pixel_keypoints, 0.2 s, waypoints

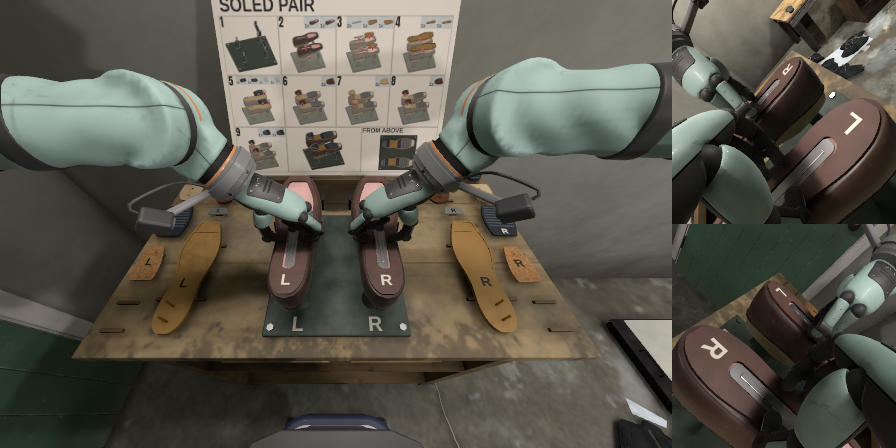R 65 25 334, 0 68 73, -100 0 0, 13, tips 15 21 91, 15 57 92, 5 37 61. L -63 26 335, 4 64 77, -100 2 4, 12, tips 14 -22 90, 15 -57 92, 5 -36 61. Base. Head 0 33. Camera 415, 0 -64 -77

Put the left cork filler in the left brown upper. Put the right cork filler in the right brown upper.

R557422500552524500533524500t499499500i500500500m500500502 L437430500t500500500i500501500m500500502 E499499
